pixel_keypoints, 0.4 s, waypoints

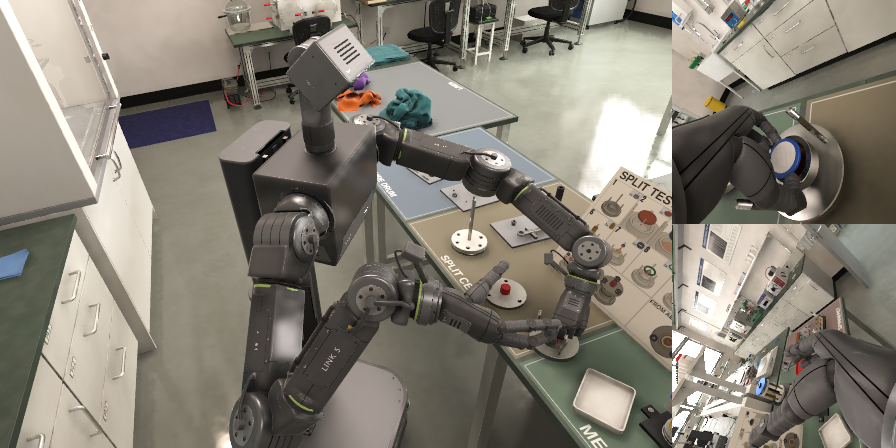R 252 95 578, 91 -34 25, 42 72 -56, 81, tips 13 -10 103, 18 89 104, 3 90 105, -11 90 102, -24 88 86. L 490 247 971, 8 80 60, 57 -53 63, 23, tips 14 -15 91, 14 -63 91, 5 -38 53, -9 -36 47, -18 -35 42. Base. Camera 852, -8 -79 -60

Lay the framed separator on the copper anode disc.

R612659500664561500714653500 L730610502719657499715674504t500495499i501506498m500500500r500501501l500500500 B500500500
